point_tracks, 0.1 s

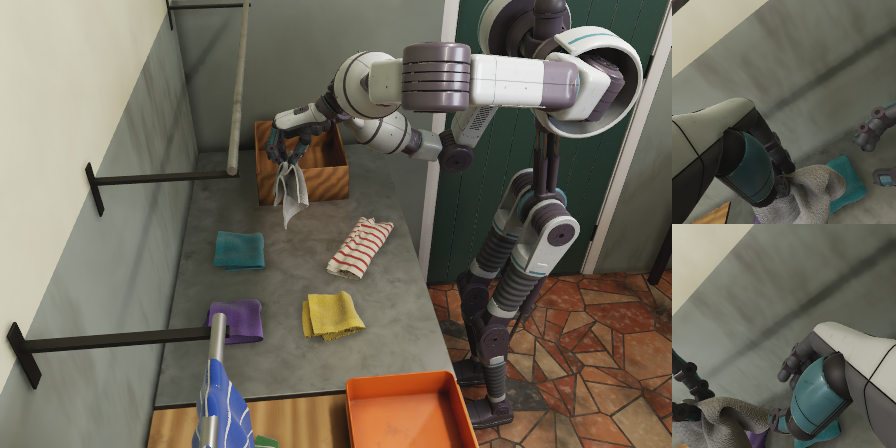R -144 -198 1656, -16 82 -55, -99 -13 10, 40, tips 22 27 153, 30 88 155, 6 88 155. L -133 -176 1518, -23 79 56, 97 12 23, 3, tips 12 -39 153, 29 -60 154, 6 -66 157. Base. Camera 1913, -1 -80 -60
0: (293.1, 123.3, 1.722)
1: (294.9, 154.9, 1.653)
2: (274.3, 152.3, 1.659)
3: (0.022, 0.027, 0.153)
4: (0.030, 0.088, 0.155)
5: (0.006, 0.088, 0.155)
10: (292.9, 114.5, 1.451)
11: (288.4, 156.3, 1.521)
12: (279.6, 155.0, 1.516)
13: (0.012, -0.039, 0.153)
14: (0.029, -0.060, 0.154)
15: (0.006, -0.066, 0.157)
base: (0.000, 0.000, 0.000)

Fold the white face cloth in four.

0: (293.3, 123.7, 1.722)
1: (294.9, 155.1, 1.652)
2: (274.2, 152.6, 1.658)
10: (293.3, 113.7, 1.450)
11: (288.1, 155.6, 1.519)
12: (280.5, 154.4, 1.515)
13: (0.024, -0.066, 0.144)
14: (0.029, -0.045, 0.147)
15: (0.006, -0.055, 0.151)
